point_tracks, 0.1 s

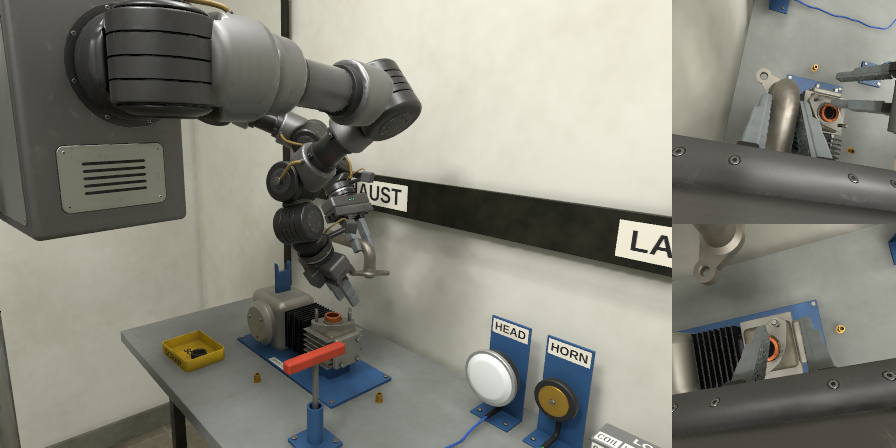R 22 152 1006, 44 73 52, 63 17 -76, 34. L 60 49 1093, 36 90 -24, -77 13 -63, 27. Camera 561, 1 -98 -22
0: (319.3, 255.6, 0.943)
1: (337.3, 292.0, 1.026)
2: (353.9, 299.2, 0.986)
10: (342.6, 197.7, 1.122)
11: (354.0, 246.4, 1.078)
12: (369.0, 243.1, 1.108)

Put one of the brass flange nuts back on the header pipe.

0: (337.3, 256.7, 0.927)
1: (349.3, 292.8, 1.014)
2: (368.1, 298.5, 0.983)
10: (342.3, 197.2, 1.122)
11: (358.0, 245.0, 1.087)
12: (364.4, 243.5, 1.099)
